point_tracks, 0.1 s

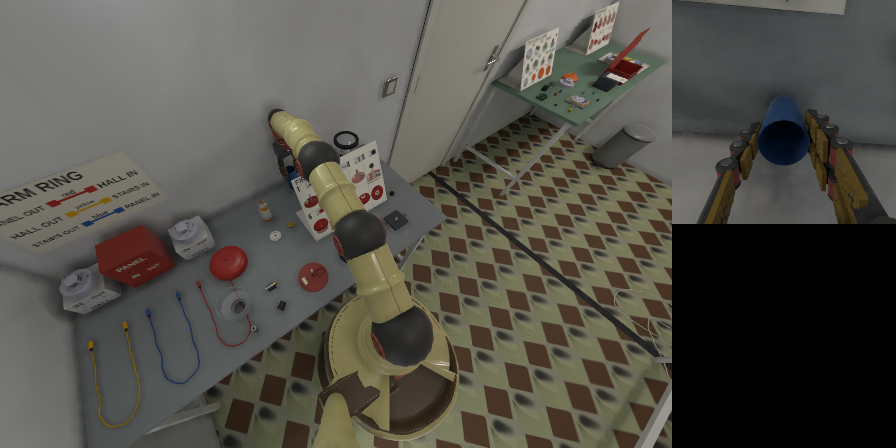R -220 -252 1129, 0 53 85, -75 56 -35, 50. Base. Camera 932, 0 -53 -85
0: (285.2, 151.5, 1.027)
1: (295.6, 167.6, 1.141)
2: (283.7, 174.6, 1.116)
base: (0.000, 0.000, 0.000)

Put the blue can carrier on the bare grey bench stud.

0: (283.9, 143.3, 0.989)
1: (293.7, 160.8, 1.103)
2: (283.5, 167.7, 1.079)
